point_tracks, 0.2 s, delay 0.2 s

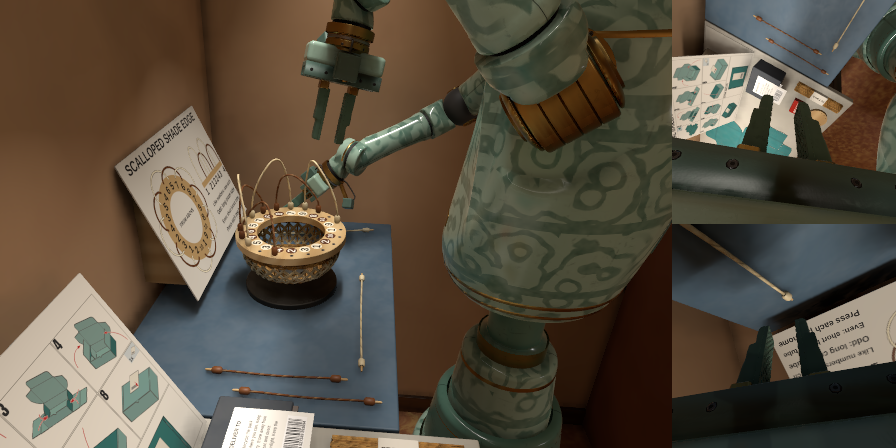R -115 -43 1326, -75 56 34, -22 27 -94, 24. L -11 -134 779, -22 95 21, 96 17 21, 24. Base. Camera 651, 3 -89 -46
0: (324.8, 177.8, 1.285)
1: (291.9, 203.7, 1.347)
2: (286.6, 207.9, 1.306)
10: (345.3, 49.7, 0.753)
11: (341.5, 135.6, 0.783)
12: (313.1, 129.4, 0.774)
base: (0.000, 0.000, 0.000)

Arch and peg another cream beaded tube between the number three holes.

0: (311.7, 183.7, 1.293)
1: (278.9, 209.7, 1.351)
2: (276.4, 216.8, 1.312)
10: (345.2, 49.7, 0.753)
11: (341.5, 135.6, 0.783)
12: (313.1, 129.5, 0.774)
base: (0.000, 0.000, -0.001)
